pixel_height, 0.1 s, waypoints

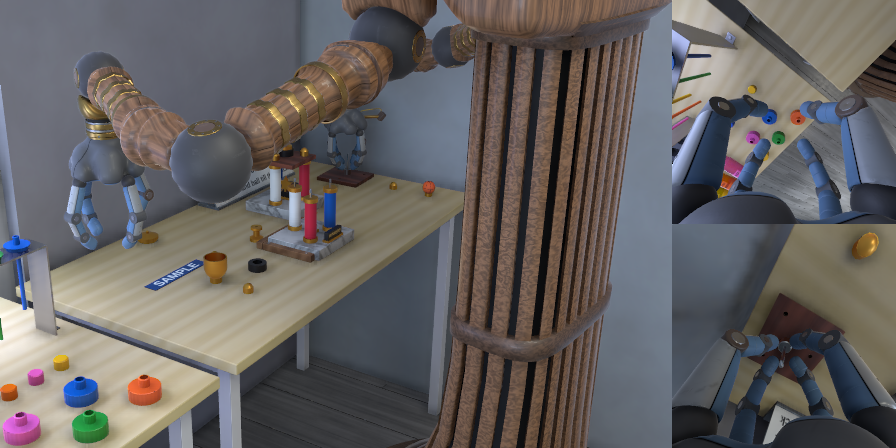R 49 823 2571, 7 99 10, -70 12 -70, 30, tips 0 -25 179, 25 0 179, 0 26 179, -25 0 179. L -391 605 1456, 0 100 0, 63 0 77, 69, tips 0 45 179, 44 0 179, 0 -44 179, -44 0 179. Base. Camera 874, 1 37 93, 100 -2 0

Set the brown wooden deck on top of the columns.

R346163043500500500499t500500500i500500500m500500500r500500500 L111231268501500501501t500501500i501500500m500499500r500500500 B499499500
